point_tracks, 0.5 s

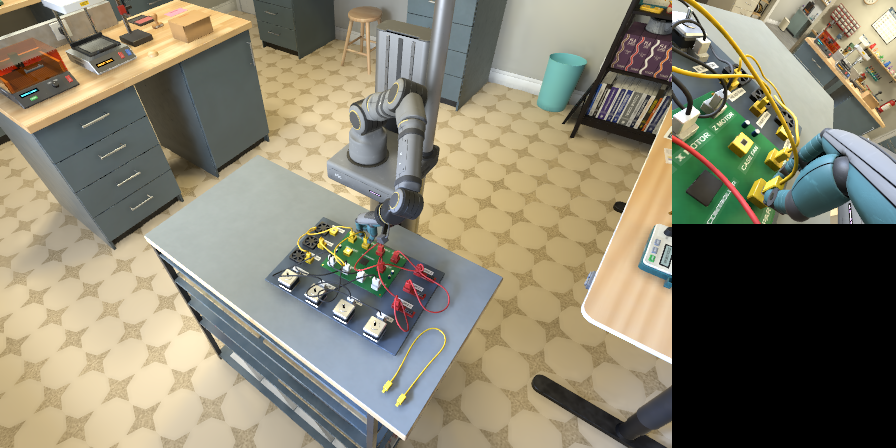R 84 40 1121, 5 68 73, -75 -46 47, 1, tips 12 30 104, 13 48 105, 6 37 53. Base. Camera 1758, -5 -68 -73
0: (365.9, 206.7, 1.034)
1: (368.4, 239.4, 1.116)
2: (362.6, 235.8, 1.126)
3: (0.012, 0.030, 0.104)
4: (0.013, 0.048, 0.105)
5: (0.006, 0.037, 0.053)
base: (0.000, 0.000, 0.000)

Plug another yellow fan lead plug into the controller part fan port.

0: (366.2, 208.5, 1.037)
1: (368.8, 240.6, 1.121)
2: (363.1, 237.2, 1.130)
3: (0.015, 0.048, 0.097)
4: (0.017, 0.030, 0.098)
